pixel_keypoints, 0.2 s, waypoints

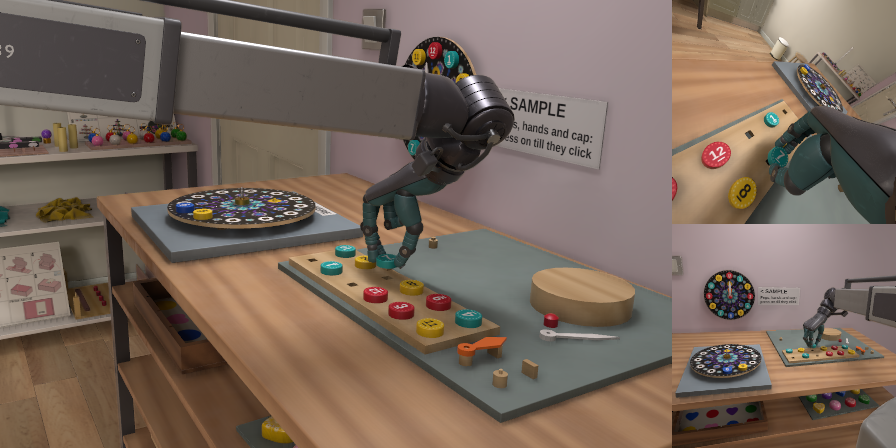R 70 41 938, -3 96 27, -75 -20 63, 23, tips 15 28 122, 24 66 123, 7 66 123, -8 28 67, -17 31 57. Base. Camera 350, 2 -96 -27

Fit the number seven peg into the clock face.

R537390515541522519526514511t502519493i498488497m500490496r500500498l500501500 B500500500
